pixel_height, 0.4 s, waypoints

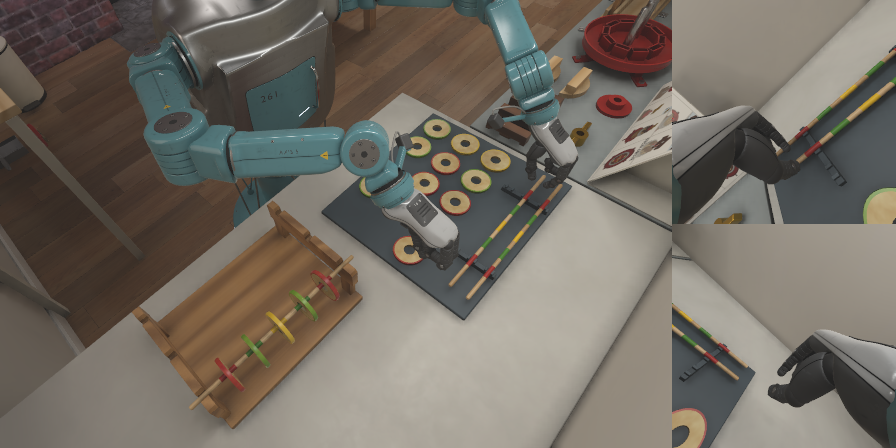R 117 599 329, 10 99 -9, 71 -14 -69, 8, tips 15 30 125, 15 63 126, 6 43 74. L 380 688 556, -1 100 0, -72 0 69, 8, tips 16 -31 124, 16 -63 125, 6 -44 75. Base. Camera 742, -6 83 56, 100 7 0

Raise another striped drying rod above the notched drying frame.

R468256063497500497499t500500500i500499500m500500500 L539178054500500500501t500500500i500500500m499500500 B500500500
